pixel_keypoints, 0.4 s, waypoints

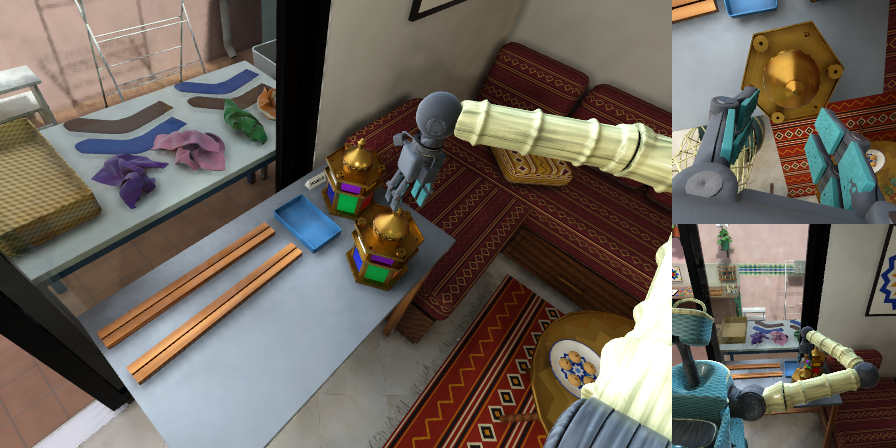R 169 -64 882, -13 63 77, 94 -18 30, 60. Base. Camera 948, 13 -62 -77

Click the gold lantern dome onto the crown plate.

R588418452557481456587472457 B500500500
